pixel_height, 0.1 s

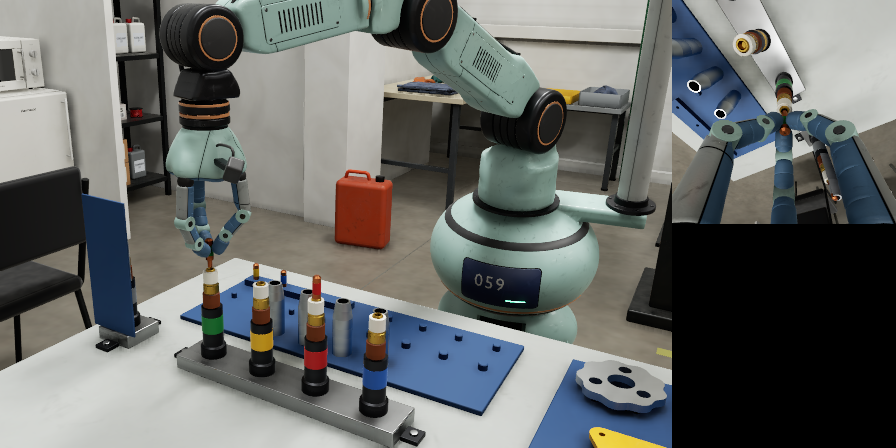R -153 292 786, 0 100 0, -100 0 0, 5, tips 0 -10 146, 9 6 146, -9 5 146. Base. Camera 469, 1 32 95, 100 -2 0

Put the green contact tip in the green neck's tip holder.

R209246171500500500495t500510495i487491492m514494492 B500500500
